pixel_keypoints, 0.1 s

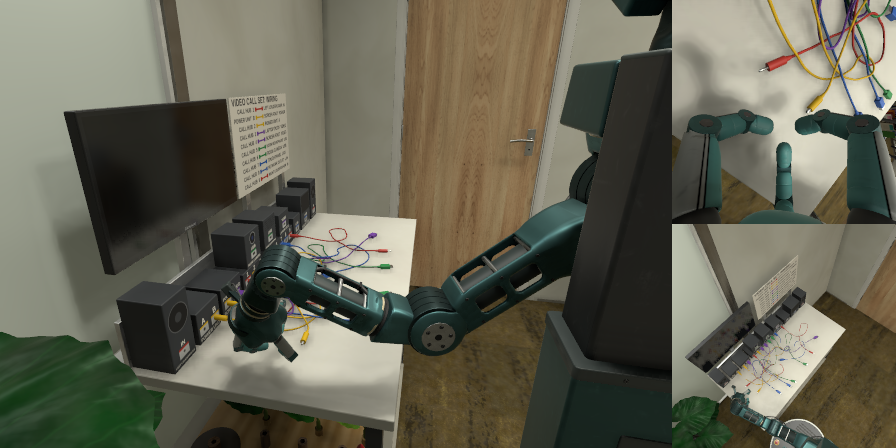R -119 240 757, 16 62 76, 95 -32 6, 28, tips 0 -22 137, 20 11 137, -19 11 136. Base. Camera 535, -1 -94 -35

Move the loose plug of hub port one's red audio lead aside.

R415625549417671540440655551t500500500i500500500m500500500 B500500500
